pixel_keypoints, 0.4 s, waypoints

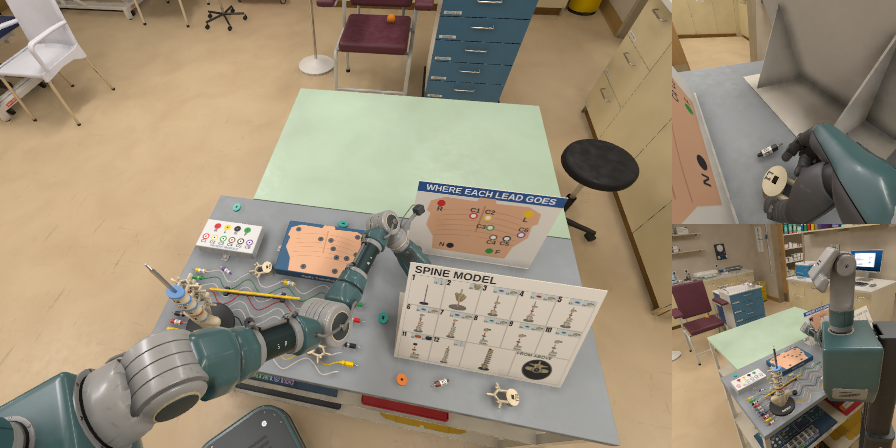R 278 127 1031, 47 30 83, 45 73 -52, 32, tips 15 14 124, 15 80 126, 6 44 74, -10 40 66, -21 39 60. Base. Camera 969, -5 -58 -82

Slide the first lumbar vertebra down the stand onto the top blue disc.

R579551522585557518593573523t499500500i500500500m500500500l499500500 B500500500
